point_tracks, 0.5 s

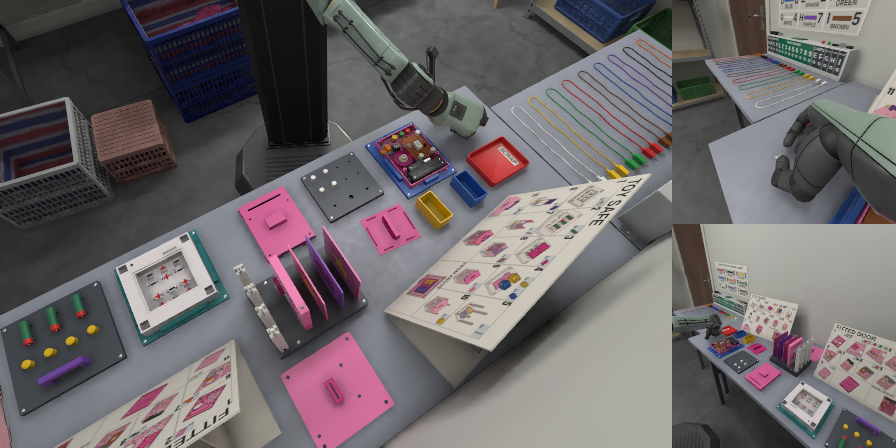R 320 -272 982, 19 -5 98, 92 35 -16, 7, tips 22 37 129, 24 76 130, 8 52 90, -13 49 80. Base. Camera 770, 1 -45 -89
0: (464.5, 106.8, 0.865)
1: (452.4, 117.0, 0.985)
2: (462.7, 120.3, 0.980)
3: (0.022, 0.037, 0.129)
4: (0.024, 0.076, 0.130)
5: (0.008, 0.052, 0.090)
6: (-0.013, 0.049, 0.080)
base: (0.000, 0.000, 0.000)

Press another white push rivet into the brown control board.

0: (460.3, 115.0, 0.883)
1: (450.7, 120.9, 1.001)
2: (460.7, 124.2, 0.997)
3: (0.022, 0.038, 0.129)
4: (0.024, 0.075, 0.131)
6: (-0.014, 0.049, 0.080)
